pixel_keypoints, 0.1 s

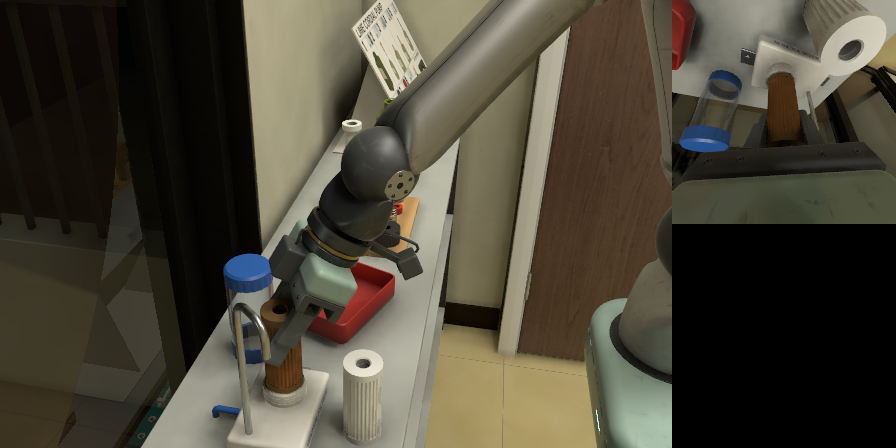R -69 123 703, -50 80 32, 22 48 -85, 41. Camera 559, -1 -87 -49

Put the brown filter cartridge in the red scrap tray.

R491533497432643491439687503
